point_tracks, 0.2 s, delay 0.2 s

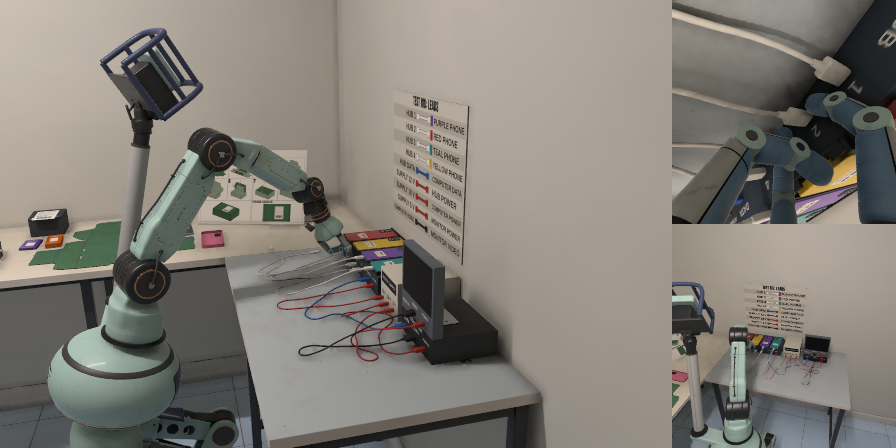R 21 107 1934, 42 83 37, 87 -48 8, 36, tips 0 28 100, 22 17 147, -20 10 146. Base. Camera 710, -2 -95 -30
0: (325.4, 225.4, 1.890)
1: (333.8, 261.3, 1.931)
2: (349.5, 252.6, 1.936)
3: (0.000, 0.028, 0.100)
4: (0.022, 0.017, 0.147)
5: (-0.020, 0.010, 0.146)
base: (0.000, 0.000, 0.000)

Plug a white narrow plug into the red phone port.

0: (324.8, 223.2, 1.887)
1: (335.7, 257.8, 1.929)
2: (346.4, 251.8, 1.933)
3: (0.000, -0.001, 0.124)
4: (0.020, 0.011, 0.134)
5: (-0.020, 0.012, 0.134)
